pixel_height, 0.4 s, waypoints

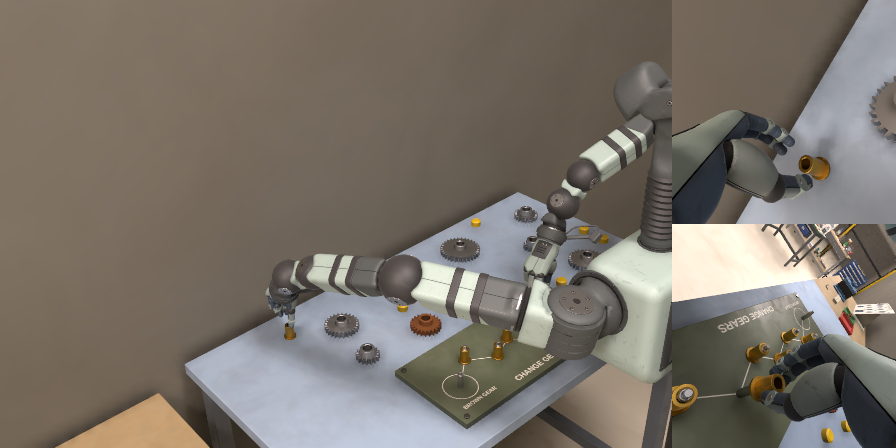R 381 1117 1500, 0 100 -1, -66 -1 -75, 13, tips 13 25 104, 20 52 105, 5 49 105, -8 36 47. L -182 1154 1507, 1 100 1, 39 0 -92, 34, tips 13 -16 105, 20 -63 106, 5 -63 105, -8 -34 55. Base. Camera 1209, -3 52 85, 100 6 0

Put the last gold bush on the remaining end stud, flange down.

R540293092501499500488t500510498i499495498m500496498r500500500 L287316056500500500501t500500500i500500500m500501500r500500500 B500500500
